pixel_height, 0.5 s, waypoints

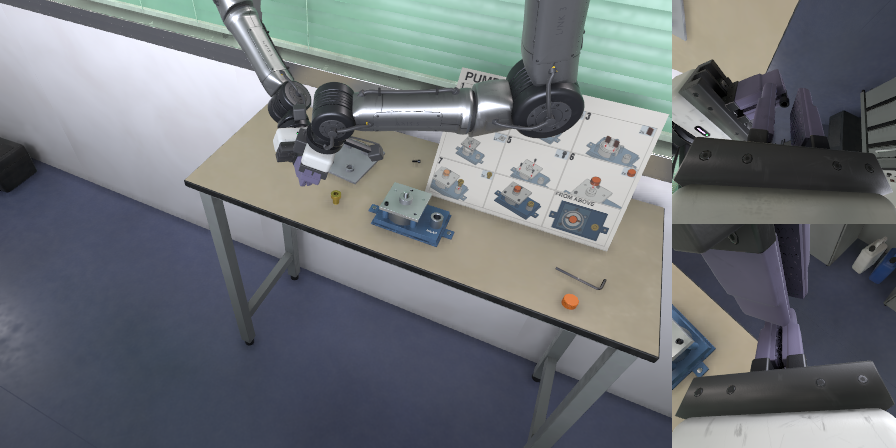R -60 636 731, 23 45 -86, -92 -17 -34, 3. L -46 604 711, -25 94 24, -23 19 -96, 19. Base. Camera 798, 0 73 69, 100 0 0

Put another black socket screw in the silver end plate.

R306176162500500500497 L311171194499499501481 B500500501
